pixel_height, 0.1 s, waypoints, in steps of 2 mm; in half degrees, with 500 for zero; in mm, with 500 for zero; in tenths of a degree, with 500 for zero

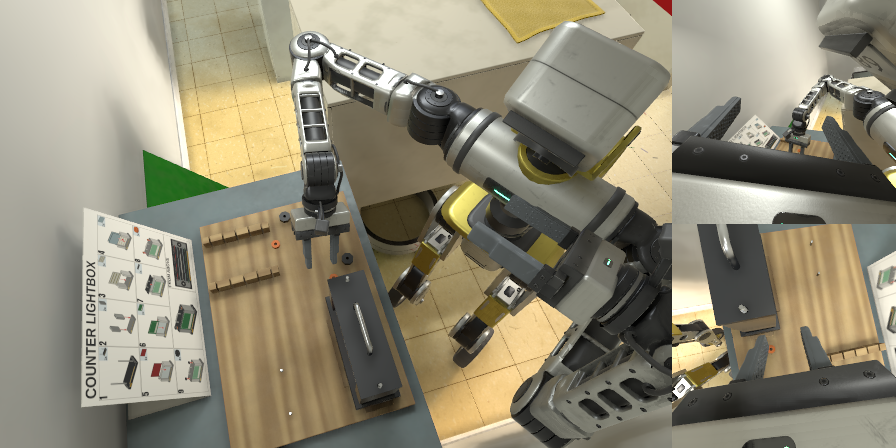R -54 811 336, -2 85 -52, -95 -18 -26, 44. L 176 414 217, -72 6 69, 61 53 59, 110. Base. Camera 1845, -2 89 46, 100 3 0

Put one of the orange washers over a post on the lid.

R326259492499499491500 L500219715500500500500 B500500500
